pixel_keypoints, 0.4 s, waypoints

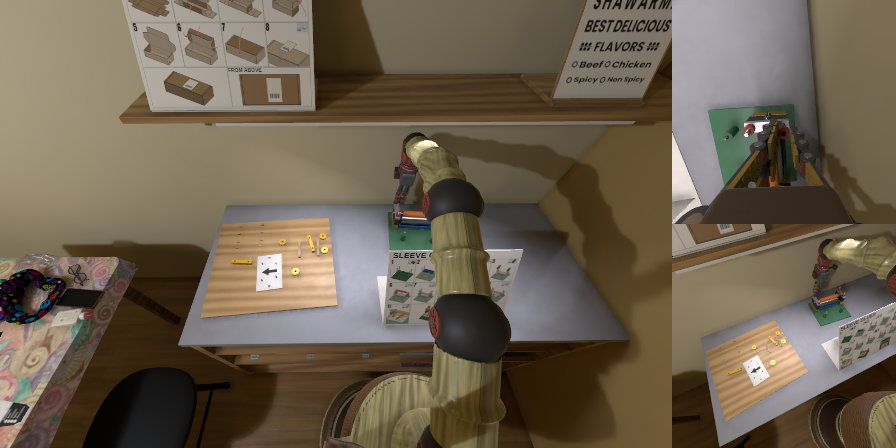R 273 -112 1078, 1 57 82, 9 -82 56, 16. Base. Camera 932, 0 -61 -79

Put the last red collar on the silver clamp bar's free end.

R568430502562463505561458497 B500500500
